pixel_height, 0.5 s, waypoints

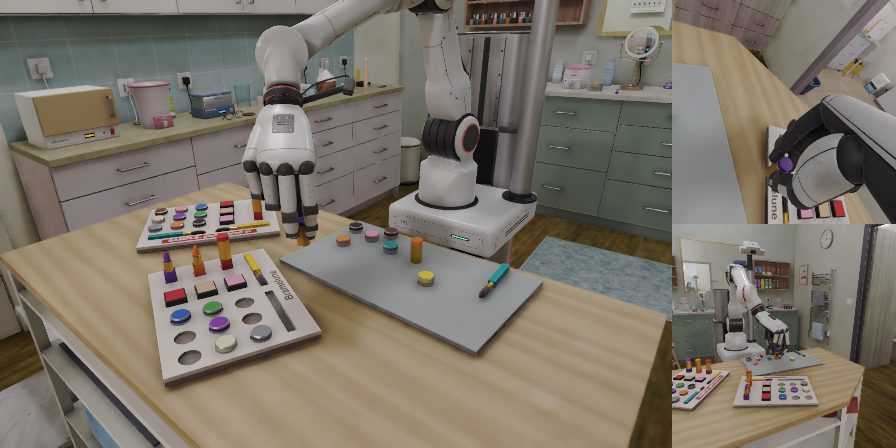R -66 297 677, 1 100 1, 3 1 -100, 9, tips 22 52 176, 35 83 178, 8 82 177, -15 61 79, -31 60 72. Base. Camera 421, -1 40 91, 100 3 0

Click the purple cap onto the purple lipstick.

R231223124500500501491t504534486i495480492m500485493r500500500l501500500 B500500500
